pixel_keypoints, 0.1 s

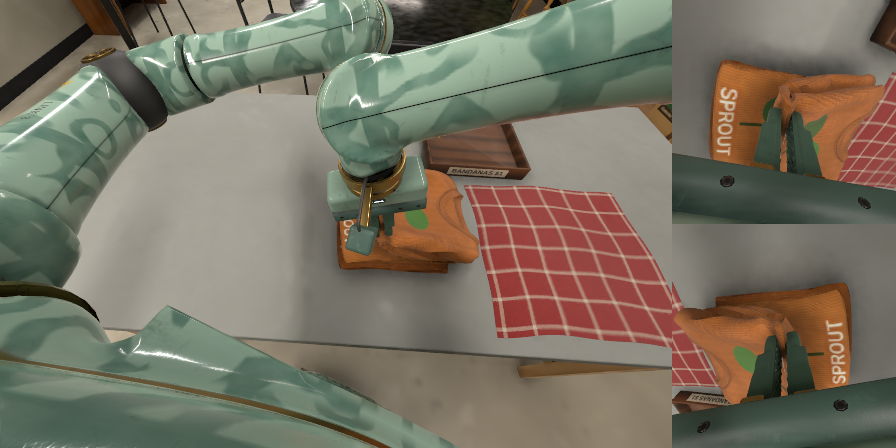R 70 5 397, 22 48 85, -97 14 18, 7. L 70 -106 467, 25 54 80, 97 -17 -19, 7. Base. Camera 457, 0 -54 -84

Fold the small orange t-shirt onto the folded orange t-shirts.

R527437526549507518528511520 L521327519543413513525419516 B500500500
